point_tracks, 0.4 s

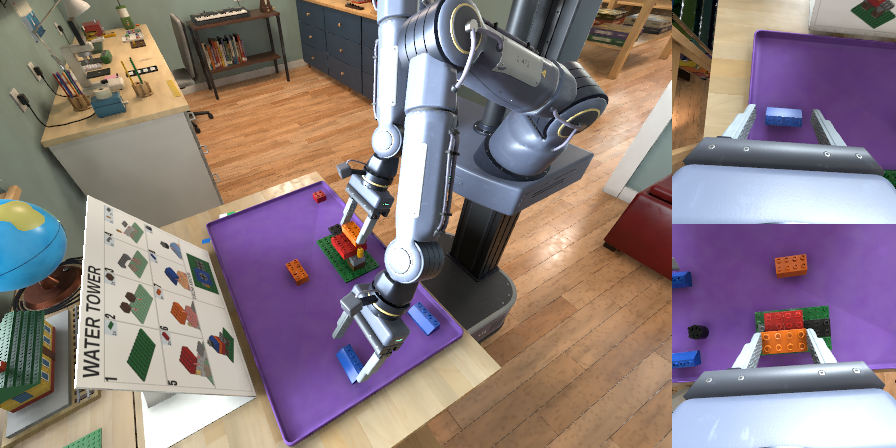R 41 13 750, -33 82 47, -48 -58 66, 62. L 27 233 573, -41 81 43, -47 -58 66, 79. Base. Camera 625, -7 -73 -69
0: (372.3, 184.1, 0.694)
1: (361.9, 239.1, 0.723)
2: (343.9, 218.6, 0.777)
10: (381.2, 305.5, 0.522)
11: (337.2, 329.6, 0.606)
12: (364.8, 376.7, 0.540)
base: (0.000, 0.000, 0.000)

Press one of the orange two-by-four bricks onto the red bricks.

0: (372.3, 186.7, 0.700)
1: (360.6, 239.7, 0.733)
2: (345.1, 221.9, 0.780)
10: (381.3, 305.5, 0.522)
11: (337.2, 329.6, 0.606)
12: (364.8, 376.8, 0.540)
